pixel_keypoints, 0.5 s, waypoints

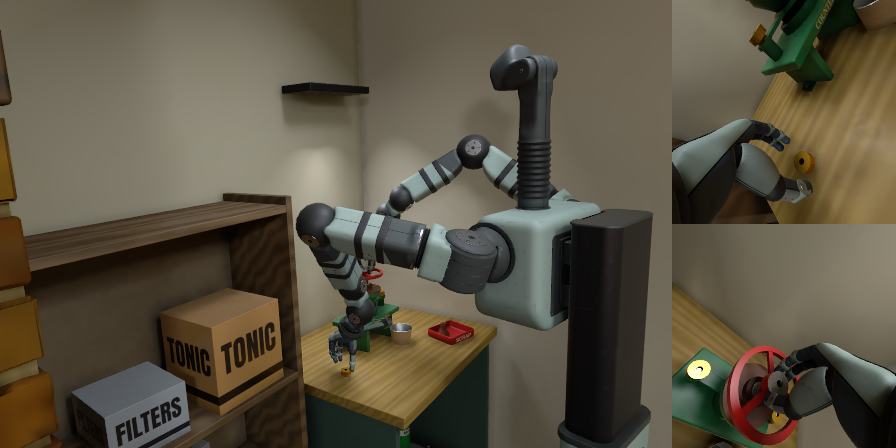R 86 139 1467, 6 98 18, -64 -10 76, 23, tips 12 21 104, 20 57 105, 3 55 105, -8 36 47. L 23 369 1293, 4 98 18, 54 13 -83, 53, tips 12 -6 105, 20 -72 106, 5 -72 105, -9 -34 55. Base. Camera 639, -5 -98 -18

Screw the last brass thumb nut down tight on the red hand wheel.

R526512501531571505525569497t504533486i498484495m501483492r500500500 L506641501516712498500696503t500500500i500501500m500500500r500500499 B500500500
